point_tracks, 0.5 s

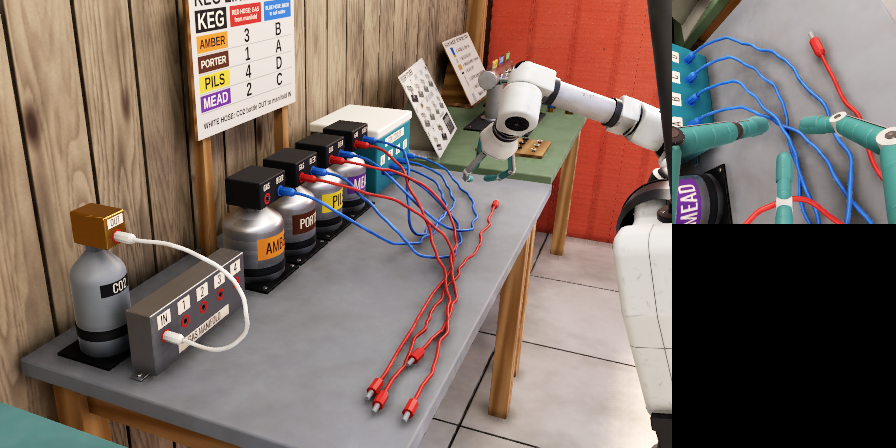R 338 -120 1650, -9 37 92, 8 93 -37, 31, tips 0 -22 199, 19 11 200, -18 11 199. Base. Camera 643, 0 -93 -37
0: (492.7, 148.5, 1.539)
1: (475.7, 162.8, 1.659)
2: (479.1, 182.0, 1.641)
3: (0.000, -0.022, 0.199)
4: (0.019, 0.011, 0.200)
5: (-0.018, 0.011, 0.199)
base: (0.000, 0.000, 0.000)

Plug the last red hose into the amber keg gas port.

0: (509.8, 157.2, 1.608)
1: (501.2, 174.0, 1.726)
2: (502.0, 191.7, 1.704)
4: (0.019, 0.012, 0.200)
